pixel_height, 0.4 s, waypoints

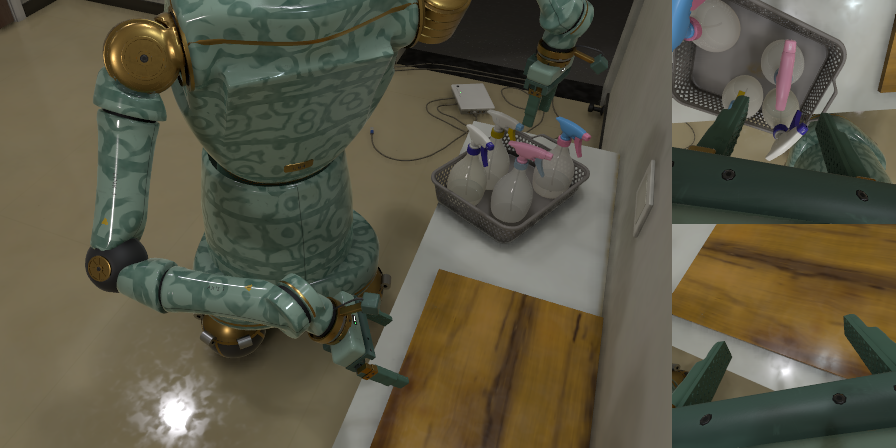R 96 824 567, 74 67 11, 15 0 -99, 110. L 420 691 1057, -2 100 -1, -63 -2 -78, 66. Camera 959, 1 69 72, 100 -1 0

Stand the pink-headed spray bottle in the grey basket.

done
